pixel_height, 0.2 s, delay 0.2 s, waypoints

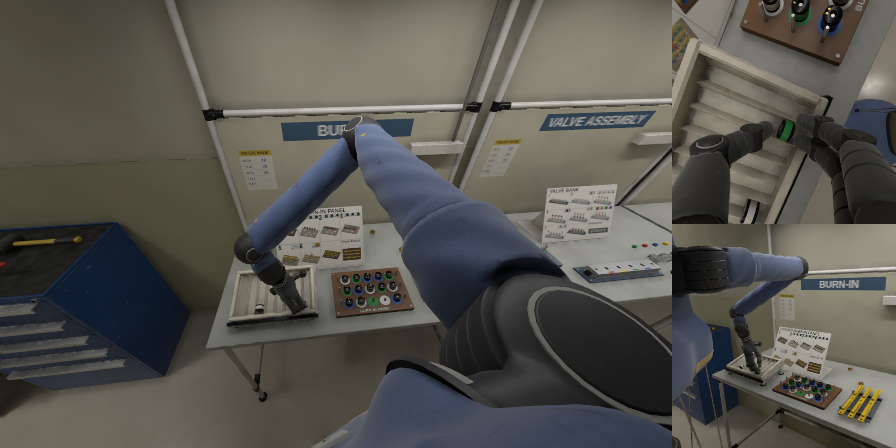R -150 786 485, 19 96 22, 44 12 -89, 27, tips 0 -26 177, 15 25 178, -15 24 178. Base. Camera 886, 0 64 77, 100 0 0

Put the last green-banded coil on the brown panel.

R297296094500499500501t500500500i500500500m500500500 B500500500
